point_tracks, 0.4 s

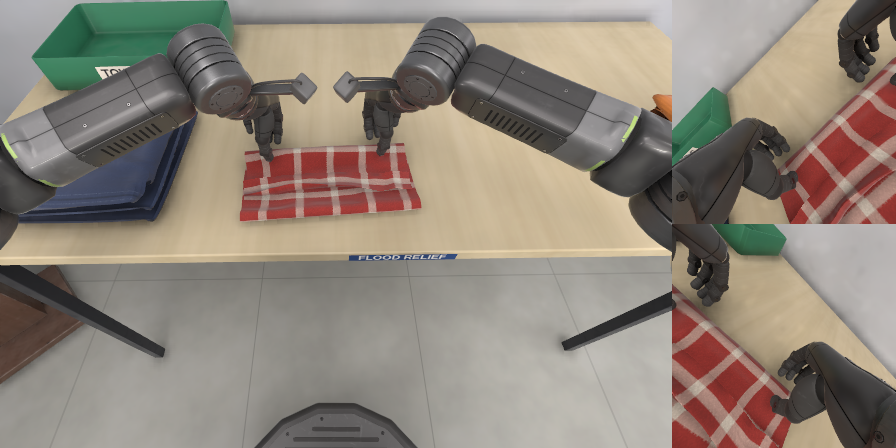R 74 -151 597, 0 59 81, -25 -79 57, 31, tips 15 25 124, 21 70 126, 4 72 125, -12 71 122, -28 73 109. L -115 -139 588, 0 59 81, -10 80 -59, 31, tips 16 -25 124, 21 -70 125, 4 -72 125, -13 -71 122, -28 -73 109. Base. Head 0 46. Camera 443, 0 -56 -83
0: (384.0, 77.0, 0.500)
1: (380.6, 148.9, 0.583)
2: (371.6, 130.8, 0.612)
3: (0.015, 0.025, 0.124)
4: (0.021, 0.070, 0.126)
5: (0.004, 0.072, 0.125)
6: (-0.012, 0.071, 0.122)
7: (-0.028, 0.073, 0.109)
10: (257.4, 82.2, 0.491)
11: (267.0, 155.0, 0.573)
12: (273.2, 135.8, 0.603)
13: (0.016, -0.025, 0.124)
14: (0.021, -0.070, 0.125)
15: (0.004, -0.072, 0.125)
16: (-0.013, -0.071, 0.122)
17: (-0.028, -0.073, 0.109)
base: (0.000, 0.000, 0.000)
head: (0.002, 0.800)

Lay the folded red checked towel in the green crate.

0: (382.7, 87.0, 0.514)
1: (379.6, 156.0, 0.596)
2: (370.7, 137.5, 0.626)
3: (0.015, 0.023, 0.124)
5: (0.004, 0.071, 0.125)
7: (-0.028, 0.074, 0.109)
10: (259.1, 92.1, 0.504)
11: (268.2, 161.9, 0.586)
12: (274.2, 142.7, 0.616)
13: (0.015, -0.023, 0.124)
15: (0.004, -0.071, 0.125)
17: (-0.028, -0.074, 0.109)
